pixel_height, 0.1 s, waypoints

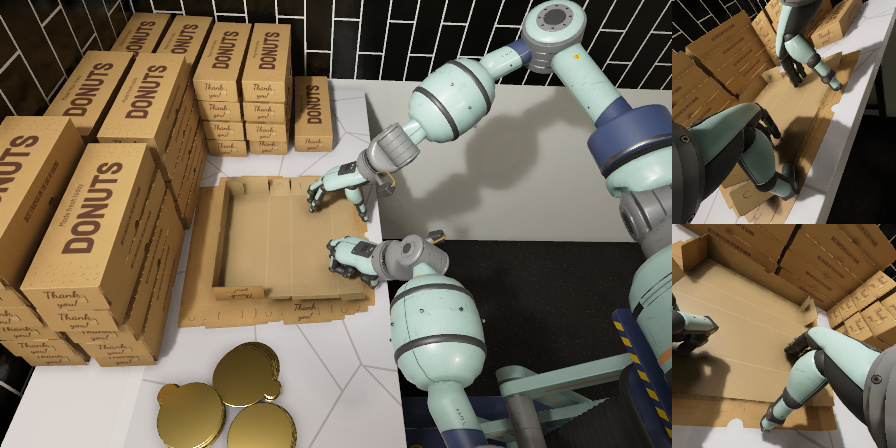R 41 681 603, 4 100 -1, -96 4 27, 96, tips 15 -12 123, 21 106 124, 4 108 125, -13 107 122. L 64 696 457, -11 99 7, 81 13 -57, 29, tips 17 -16 107, 16 -77 107, 6 -44 74, -10 -40 66. Camera 701, 4 77 64, 100 -5 0

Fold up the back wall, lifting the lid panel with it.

R339213012498500495500t500500500m500494502 L349271004500499500499t499499500i500501500m500500499r500500500
